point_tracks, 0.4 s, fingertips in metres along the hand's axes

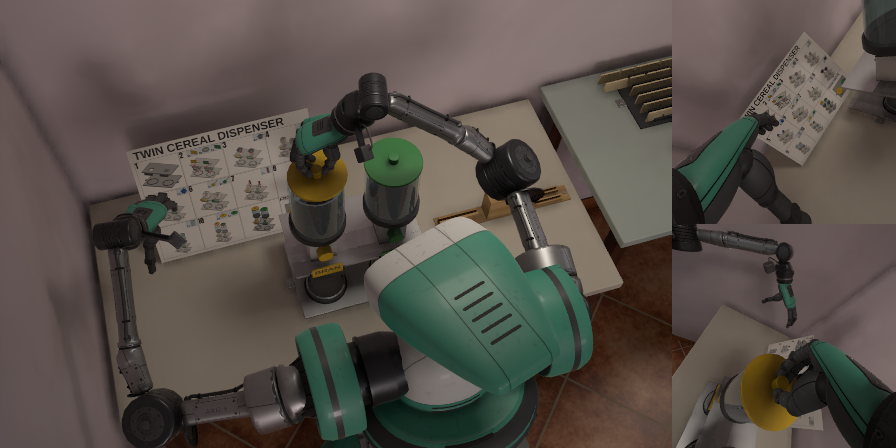R -36 -104 1514, 2 50 86, -100 2 1, 13, tips 14 33 124, 21 62 126, 4 61 125, -13 56 122, -28 58 109. L -354 30 1621, 1 51 86, -16 85 -50, 96, tips 15 26 115, 21 -120 115, 4 -120 116, -12 -121 113, -28 -116 93. Base. Camera 2464, -2 -50 -86
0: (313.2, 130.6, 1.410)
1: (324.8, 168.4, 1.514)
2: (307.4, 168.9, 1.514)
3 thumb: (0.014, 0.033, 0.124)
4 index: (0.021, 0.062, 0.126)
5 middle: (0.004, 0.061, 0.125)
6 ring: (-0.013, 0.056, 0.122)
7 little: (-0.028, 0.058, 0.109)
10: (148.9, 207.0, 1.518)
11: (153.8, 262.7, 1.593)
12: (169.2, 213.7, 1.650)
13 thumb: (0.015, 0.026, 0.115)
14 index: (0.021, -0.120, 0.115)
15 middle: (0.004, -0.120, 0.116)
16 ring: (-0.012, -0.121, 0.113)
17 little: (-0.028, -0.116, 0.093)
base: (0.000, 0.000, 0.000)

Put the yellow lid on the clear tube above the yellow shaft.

0: (313.9, 130.6, 1.413)
1: (320.9, 168.9, 1.516)
2: (310.5, 169.2, 1.516)
3 thumb: (0.016, 0.044, 0.121)
4 index: (0.021, 0.054, 0.124)
5 middle: (0.004, 0.059, 0.124)
6 ring: (-0.013, 0.057, 0.122)
10: (148.9, 207.2, 1.518)
11: (153.8, 262.9, 1.592)
12: (169.2, 214.0, 1.650)
17 little: (-0.028, -0.117, 0.092)
